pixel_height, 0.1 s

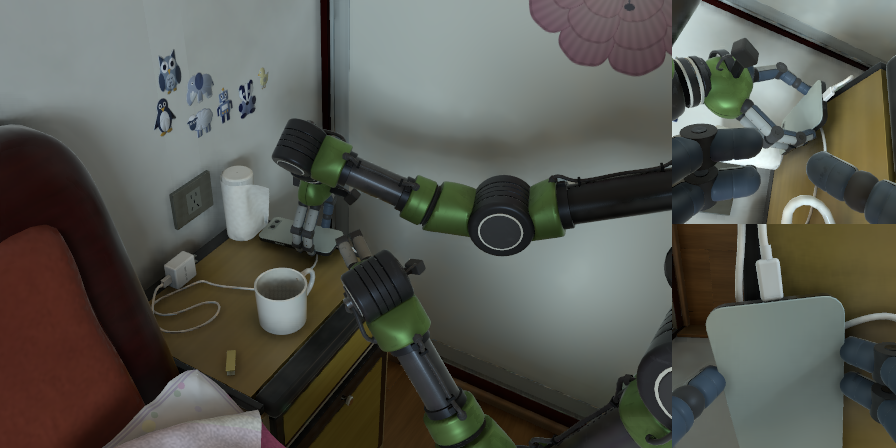R -42 800 1096, -4 100 0, -42 -2 -91, 67, tips 0 -43 145, 12 40 146, -12 41 147. L 26 719 925, -21 20 96, 32 94 -13, 23, tips 0 21 130, 12 -19 131, -12 -19 131. Camera 827, 0 58 82, 100 1 0

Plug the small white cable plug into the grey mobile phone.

R315237021500500500485t500527495i500479497m500478496 L353256108500500500501t500501500i500500500m500499500
